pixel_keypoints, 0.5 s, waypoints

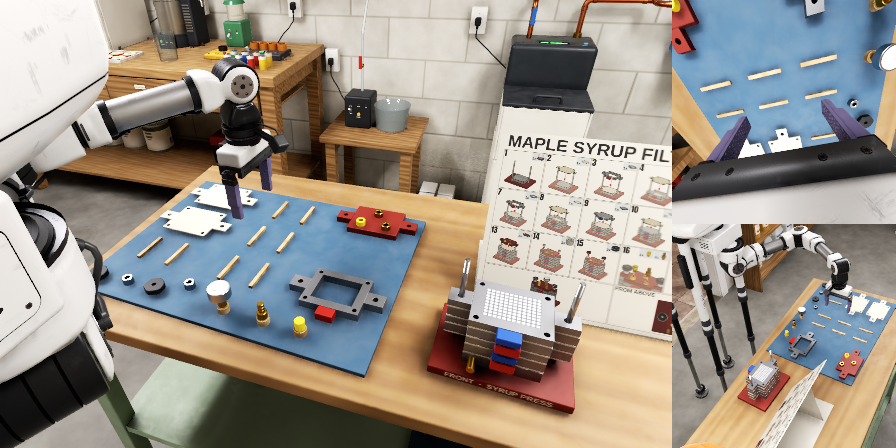R -161 -51 845, 2 82 57, -37 54 -76, 100. Base. Camera 567, -3 -82 -57

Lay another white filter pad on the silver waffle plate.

R355386624382443609349483621 B500500500
